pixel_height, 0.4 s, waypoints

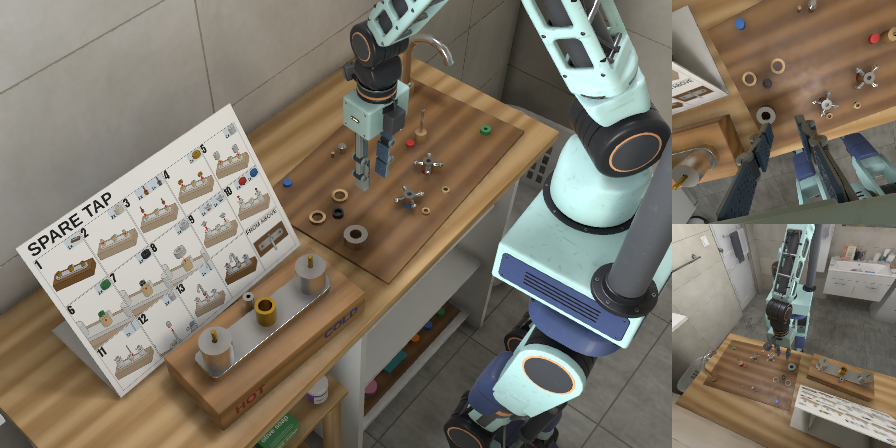R 56 971 938, -1 100 -1, 71 1 70, 37. Base. Camera 1126, -1 76 65, 100 1 0

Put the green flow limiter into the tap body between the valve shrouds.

R425139129501500499500 B500500500
